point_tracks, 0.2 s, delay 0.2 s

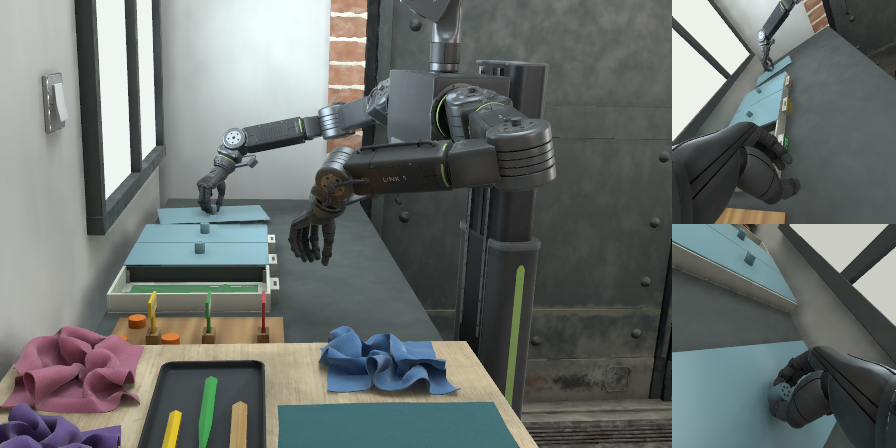R -343 -42 2028, -3 97 24, -65 16 -74, 14, tips 12 26 104, 20 53 105, 6 54 105, -8 35 48, -18 35 43. L -30 60 1331, 4 96 29, 56 22 -80, 18, tips 13 -24 104, 17 -55 105, 4 -55 105, -11 -55 102, -23 -56 92. Base. Camera 501, 3 -97 -25
0: (211.8, 165.4, 1.999)
1: (216.9, 207.0, 2.041)
2: (207.4, 208.8, 2.016)
3: (0.012, 0.026, 0.104)
4: (0.020, 0.053, 0.105)
5: (0.006, 0.054, 0.105)
6: (-0.008, 0.035, 0.048)
7: (-0.018, 0.035, 0.043)
10: (315.9, 192.6, 1.296)
11: (324.7, 258.7, 1.316)
12: (313.3, 253.3, 1.347)
13: (0.013, -0.024, 0.104)
14: (0.017, -0.055, 0.105)
15: (0.004, -0.055, 0.105)
16: (-0.011, -0.055, 0.102)
17: (-0.023, -0.056, 0.092)
base: (0.000, 0.000, 0.000)

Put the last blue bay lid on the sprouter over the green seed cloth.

0: (211.9, 162.3, 1.997)
1: (215.1, 204.4, 2.034)
2: (209.4, 205.4, 2.019)
3: (0.015, 0.051, 0.093)
4: (0.018, 0.038, 0.100)
5: (0.004, 0.040, 0.099)
6: (-0.009, 0.036, 0.047)
10: (316.0, 192.7, 1.296)
11: (324.7, 258.8, 1.316)
12: (313.4, 253.3, 1.346)
15: (0.004, -0.055, 0.106)
16: (-0.011, -0.054, 0.102)
17: (-0.023, -0.056, 0.091)
